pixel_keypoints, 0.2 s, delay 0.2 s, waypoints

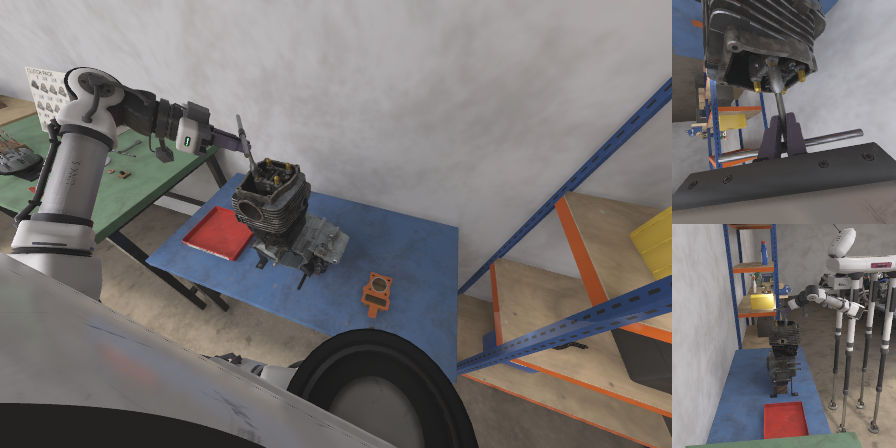R -205 -173 498, 76 11 64, -40 -70 59, 9. Base. Head 21 50. Camera 793, 0 -64 -77

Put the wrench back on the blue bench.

R353318425422359441420354432 B500500500 E501500
